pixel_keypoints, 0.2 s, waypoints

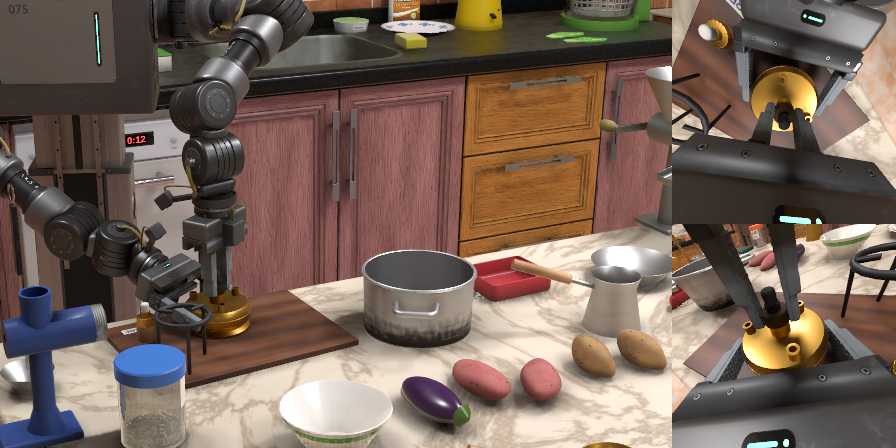R -192 137 1785, 82 47 -33, -49 29 -82, 105. L -188 96 1769, -1 94 33, 49 -29 82, 26. Camera 759, 1 -94 -33

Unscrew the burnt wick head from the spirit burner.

R322572500400608498359646502 L379481500383585495380592506
